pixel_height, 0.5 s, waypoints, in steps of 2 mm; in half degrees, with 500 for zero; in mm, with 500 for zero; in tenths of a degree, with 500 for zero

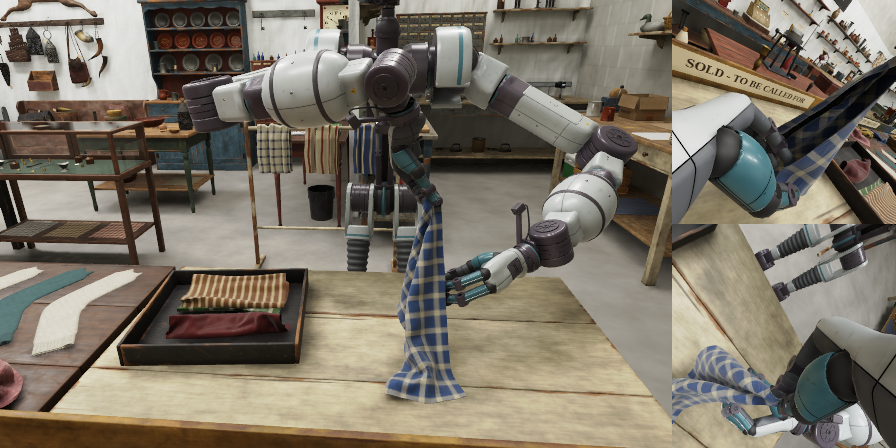R 184 284 862, 46 79 -40, 2 44 90, 0, tips 15 50 153, 30 59 154, 5 66 155. L 228 473 855, -86 42 28, 31 1 95, 29, tips 21 -33 153, 30 -83 154, 6 -83 155. Base. Camera 1402, -1 36 93, 100 2 0

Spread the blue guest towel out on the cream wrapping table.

R428198560500500500501t507513496i500493497m501495497 L441283464500500500496t500495500i500502500m500504500 B500500500
